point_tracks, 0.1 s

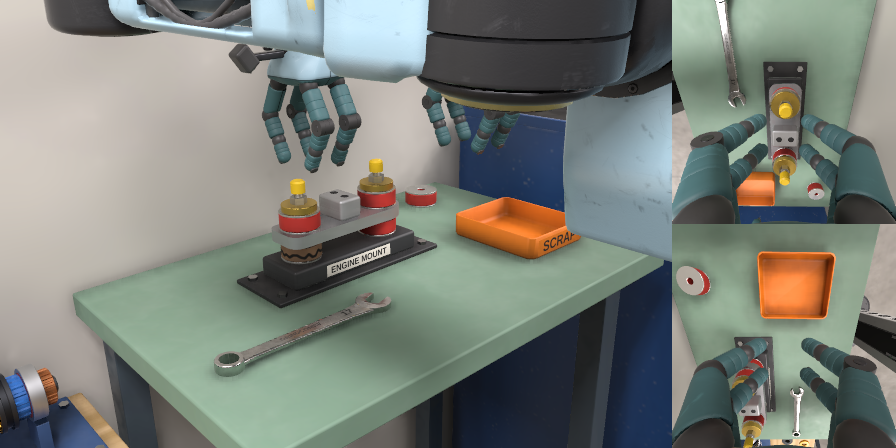R 164 -107 844, 3 94 35, 64 25 -73, 35, tips 19 -26 131, 19 26 131, -19 26 131, -19 -26 131. L -29 -80 782, 3 94 34, -63 -24 73, 35, tips 19 26 130, 19 -26 130, -19 -26 130, -19 25 130. Base. Camera 346, -4 -94 -35
0: (473.5, 33.0, 0.802)
1: (452.8, 131.4, 0.864)
2: (488.2, 138.4, 0.824)
3: (0.019, -0.026, 0.131)
4: (0.019, 0.026, 0.131)
5: (-0.019, 0.026, 0.131)
6: (-0.019, -0.026, 0.131)
10: (304.2, 42.3, 0.741)
11: (295.1, 147.6, 0.802)
12: (324.8, 155.9, 0.762)
13: (0.019, 0.026, 0.130)
14: (0.019, -0.026, 0.130)
15: (-0.019, -0.026, 0.130)
16: (-0.019, 0.025, 0.130)
base: (0.000, 0.000, 0.000)

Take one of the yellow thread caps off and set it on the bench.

0: (473.5, 33.0, 0.802)
1: (451.2, 131.0, 0.866)
2: (490.1, 138.7, 0.822)
3: (0.019, -0.028, 0.131)
4: (0.019, 0.029, 0.131)
5: (-0.019, 0.029, 0.131)
6: (-0.019, -0.029, 0.131)
10: (304.3, 42.1, 0.740)
11: (293.7, 146.9, 0.804)
12: (326.6, 156.3, 0.759)
13: (0.019, 0.028, 0.130)
14: (0.019, -0.028, 0.131)
15: (-0.019, -0.028, 0.131)
16: (-0.019, 0.029, 0.131)
